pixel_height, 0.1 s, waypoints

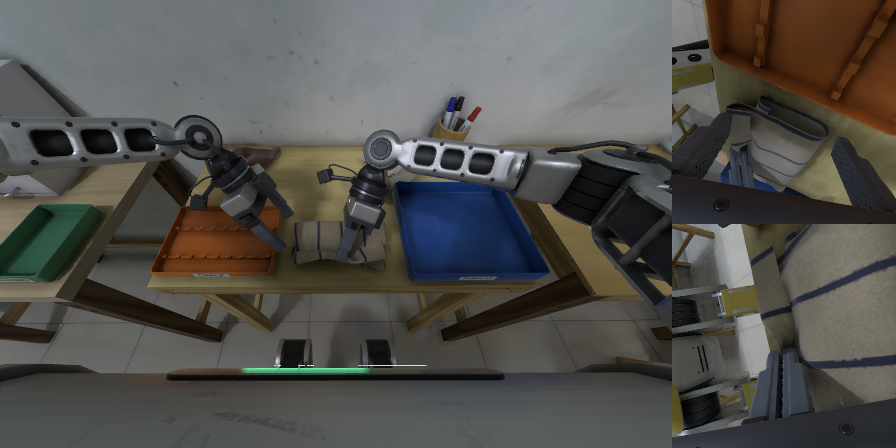R 11 405 199, -35 74 -58, 1 62 79, 2. L -109 387 253, 50 84 -23, 0 26 96, 91. Base. Head 0 56. Camera 441, 0 83 56, 100 0 0

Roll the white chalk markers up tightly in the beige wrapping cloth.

R341254035500500500498 L293226049486501502500 B500500500 E499499
